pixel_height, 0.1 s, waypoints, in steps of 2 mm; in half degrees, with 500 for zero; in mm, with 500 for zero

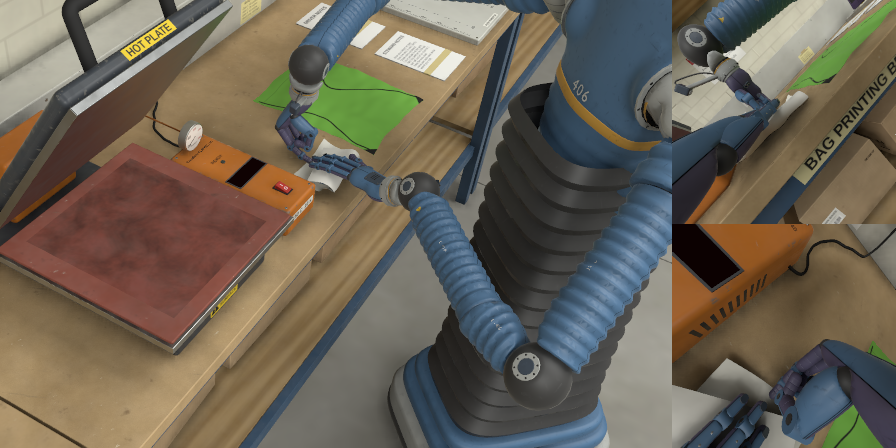R 74 1284 1606, 47 84 -27, -73 54 41, 0, tips 22 47 90, 15 41 142, 7 34 81, -9 31 71. L 179 1332 1516, -28 92 27, 69 39 -61, 31, tips 62 -120 84, 27 -160 111, 4 -172 118, -18 -163 112. Camera 2157, 7 68 73, 99 -11 0

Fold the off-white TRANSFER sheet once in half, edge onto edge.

R308159434501500500500t501501501i495525507m500500500r500500500 L353205410497498499499i500499499m501500500r499501501
